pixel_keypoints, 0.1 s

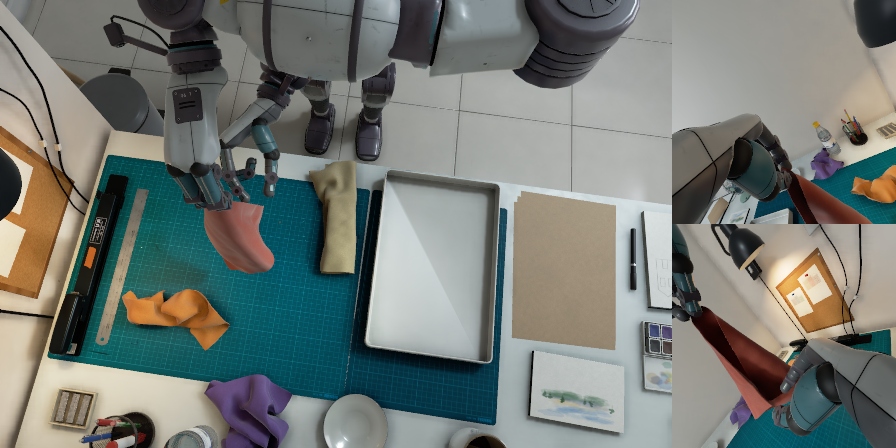R -150 -63 926, 22 97 10, -97 23 -8, 12, tips 21 35 153, 23 80 155, 9 55 93. L -172 -46 700, 10 57 82, -7 -82 57, 0, tips 20 -52 151, 30 -70 154, 6 -67 153. Base. Camera 1038, 1 -29 -96

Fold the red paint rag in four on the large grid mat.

R404354500426447500412451500t501500500i500500500m500500501 L348358500t502495498i500505498m500500500 B500500500
